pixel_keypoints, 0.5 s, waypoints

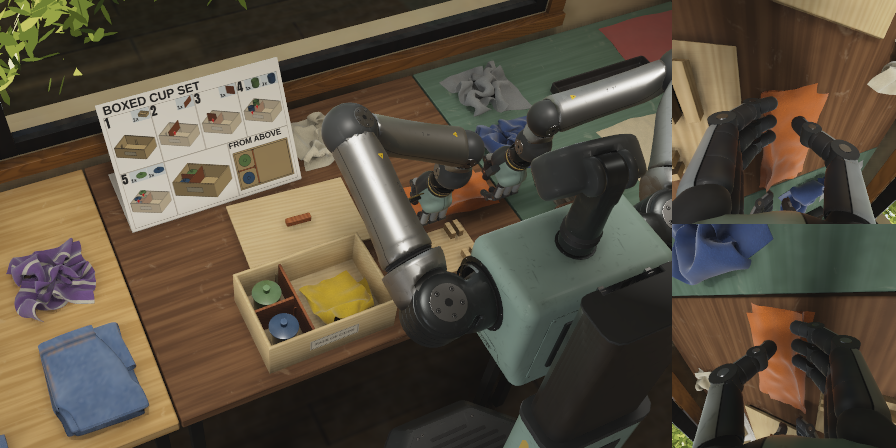R 364 -98 2011, -22 30 93, 37 91 -20, 16, tips 0 -18 145, 23 16 147, 0 16 147, -23 16 147. L 189 -39 1950, -21 30 93, -37 -90 21, 16, tips 0 18 145, 23 -16 147, 0 -16 147, -23 -16 147. Base. Camera 1554, 5 -62 -78

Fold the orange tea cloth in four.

R671399500647418501655442499t500500500i500500500m500500500r500501500 L596437500577458499582475500t500500500i500500500m500500500r500499500 B500500500
